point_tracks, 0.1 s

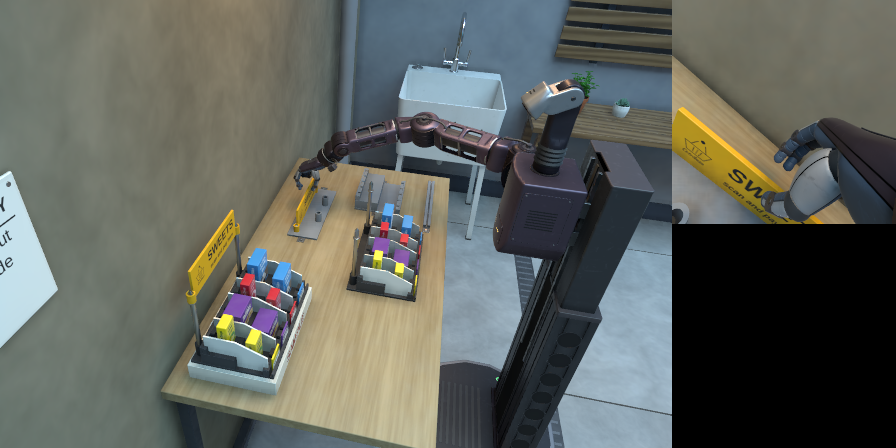R -98 -125 1649, -11 80 59, -97 -21 11, 30, tips 12 18 104, 20 61 105, 5 61 105, -8 34 55, -18 32 49. Base. Camera 965, 4 -81 -58
0: (308.6, 154.5, 1.579)
1: (313.0, 187.5, 1.647)
2: (298.6, 184.5, 1.652)
3: (0.012, 0.018, 0.104)
4: (0.020, 0.061, 0.105)
5: (0.005, 0.061, 0.105)
6: (-0.008, 0.034, 0.055)
7: (-0.018, 0.032, 0.049)
base: (0.000, 0.000, 0.000)

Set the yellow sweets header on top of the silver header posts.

0: (308.5, 155.9, 1.581)
1: (312.6, 188.7, 1.650)
2: (298.8, 185.8, 1.655)
3: (0.012, 0.020, 0.104)
4: (0.020, 0.058, 0.105)
5: (0.005, 0.059, 0.105)
7: (-0.017, 0.032, 0.049)
